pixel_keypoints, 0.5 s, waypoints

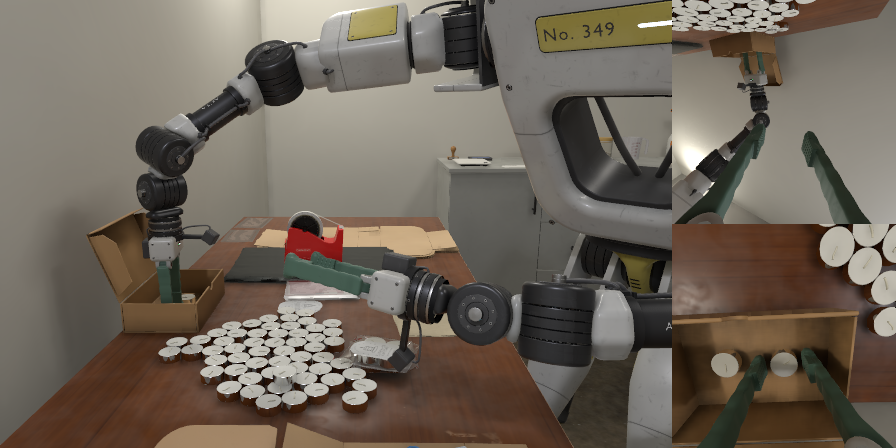R -337 176 1084, 1 97 23, 9 23 -97, 51. L -40 59 743, -87 -19 46, -46 -2 -89, 54. Camera 439, -1 -97 -23

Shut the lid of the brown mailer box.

R332528495340602496332621495 L548591500457563500484559500
